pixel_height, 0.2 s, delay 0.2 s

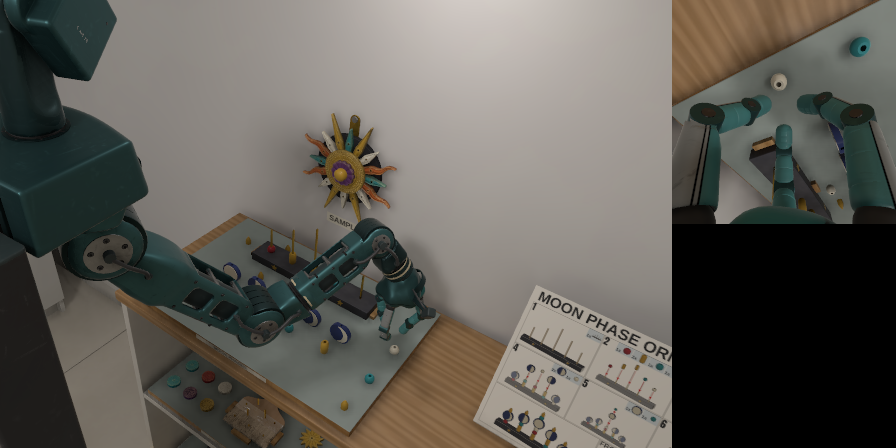R 189 866 842, -1 100 -2, -100 -1 -1, 30, tips 0 -23 152, 20 12 152, -20 11 152. Base. Camera 952, 5 58 81, 100 -8 0

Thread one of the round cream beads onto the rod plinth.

R396335071502499498499t500500500i500500500m500500500 B500500500
